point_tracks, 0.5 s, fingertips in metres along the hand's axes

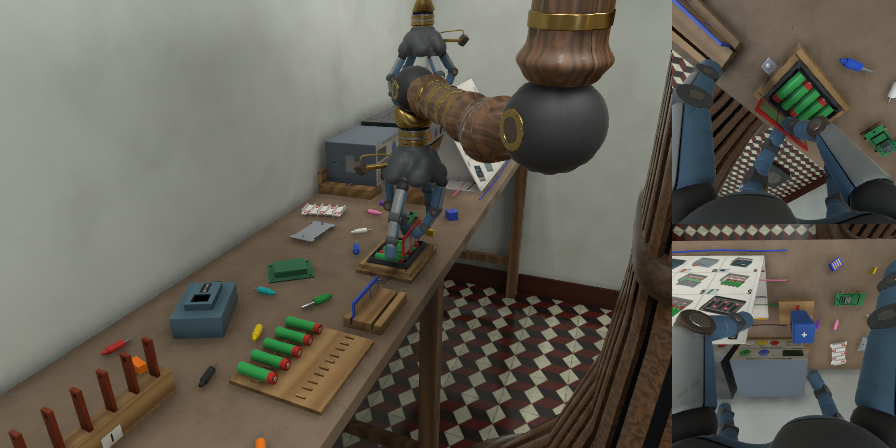R 235 -348 1403, 5 92 39, -96 16 -24, 121, tips 0 -70 179, 146 0 158, 0 70 179, -146 0 158. L 157 11 1052, 4 92 38, -88 -14 45, 0, tips 0 9 179, 116 0 177, 0 -8 179, -117 0 177. Base. Camera 513, -5 -92 -39
0: (421.4, 49.4, 1.357)
1: (444.3, 93.1, 1.420)
2: (397.0, 98.2, 1.386)
3 thumb: (0.000, -0.070, 0.179)
4 index: (0.146, 0.000, 0.158)
5 middle: (0.000, 0.070, 0.179)
6 ring: (-0.146, 0.000, 0.158)
10: (412.3, 172.2, 1.007)
11: (406.8, 227.8, 1.057)
12: (416.1, 229.3, 1.048)
13 thumb: (0.000, 0.009, 0.179)
14 index: (0.116, 0.000, 0.177)
15 middle: (0.000, -0.008, 0.179)
16 ring: (-0.117, 0.000, 0.177)
base: (0.000, 0.000, 0.000)

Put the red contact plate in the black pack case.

0: (421.5, 49.4, 1.356)
1: (444.3, 93.1, 1.420)
2: (397.0, 98.1, 1.386)
5 middle: (0.000, 0.071, 0.179)
10: (413.9, 175.0, 1.022)
11: (408.8, 229.6, 1.072)
12: (417.9, 231.0, 1.063)
13 thumb: (0.000, -0.002, 0.171)
15 middle: (0.000, 0.009, 0.167)
